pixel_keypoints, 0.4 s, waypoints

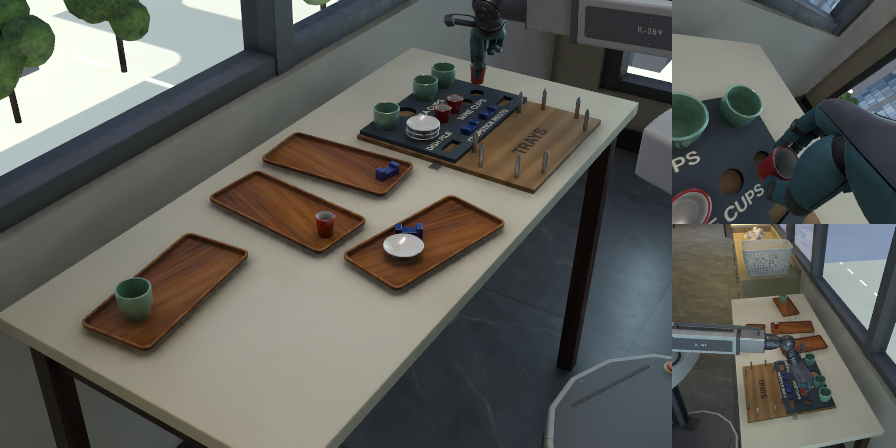R 323 -355 2026, 2 83 55, 12 -55 83, 28, tips 15 26 121, 23 68 123, 6 69 123, -8 29 64, -17 31 56. Base. Camera 1755, -2 -83 -56

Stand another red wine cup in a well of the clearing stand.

R643203520640280523639272517t500512496i499495499m500493498r499500500l501500501 B500500500
